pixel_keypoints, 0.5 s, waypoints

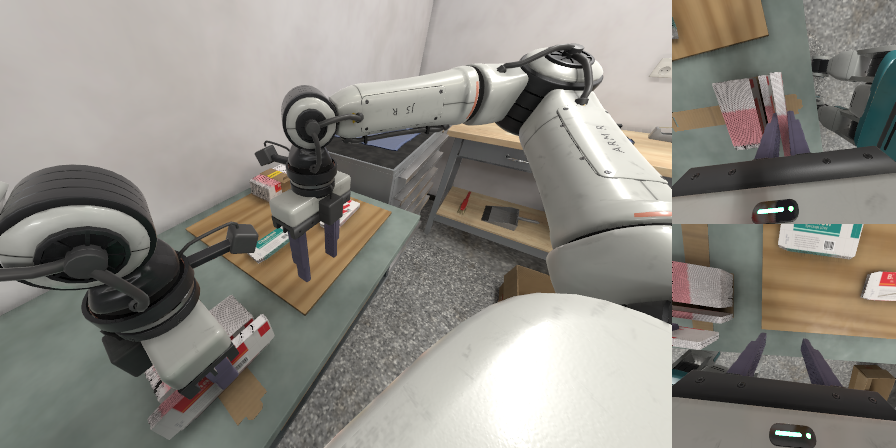R -34 72 433, 0 77 64, 63 -50 60, 65. L -156 199 306, 0 77 64, 78 41 -48, 14. Base. Camera 1315, 0 -77 -64

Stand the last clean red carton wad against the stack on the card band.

R478480501466575500495536500 L368679637401744602390723591 B500500500
